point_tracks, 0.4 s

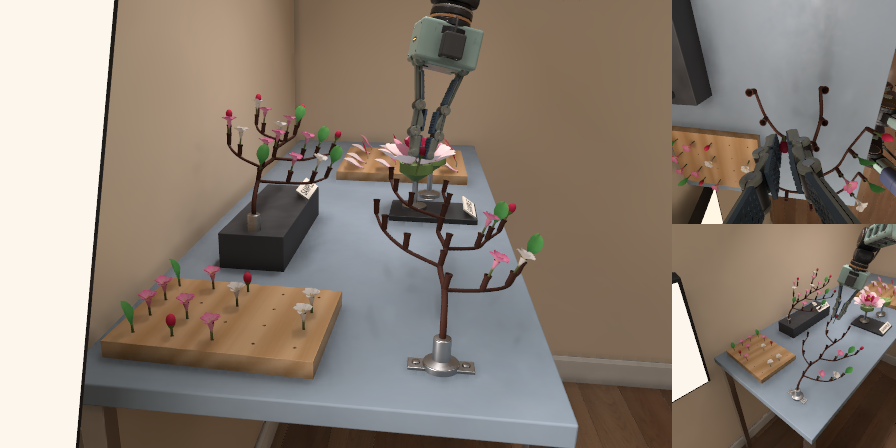R 134 -121 968, -21 97 9, 97 19 16, 10. Base. Camera 401, 1 -95 -31
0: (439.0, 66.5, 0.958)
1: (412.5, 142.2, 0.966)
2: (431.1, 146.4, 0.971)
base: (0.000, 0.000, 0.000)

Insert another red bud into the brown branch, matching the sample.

0: (472.7, 72.2, 1.005)
1: (443.6, 143.1, 1.015)
2: (460.5, 147.6, 1.013)
